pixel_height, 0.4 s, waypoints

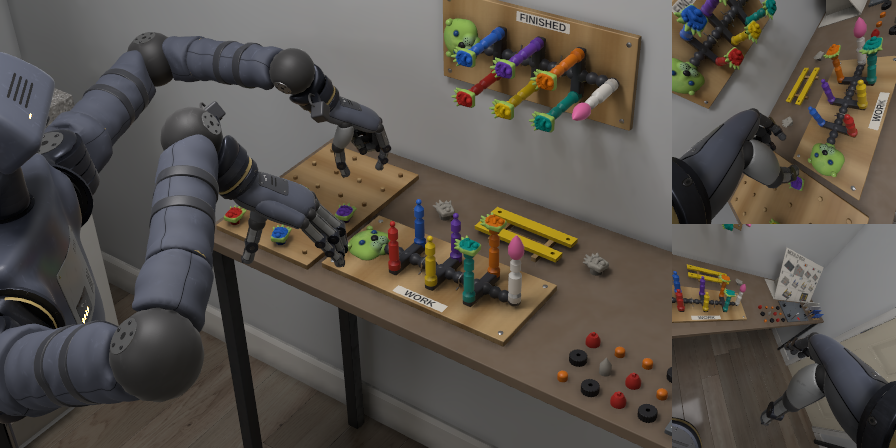R -117 881 1168, 0 100 0, 100 0 5, 96, tips 15 -12 123, 21 106 124, 4 106 125, -13 107 122, -28 104 102. L -25 1042 1612, -1 100 -2, -96 -1 -26, 28, tips 15 -17 125, 15 -76 125, 7 -44 74, -10 -40 66, -21 -39 60. Base. Camera 1205, -4 58 81, 100 7 0

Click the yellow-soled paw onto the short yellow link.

R292251324500500500500 L307150141501542499500t500500500i500500500m500500499r500500500l500500500 B500500500
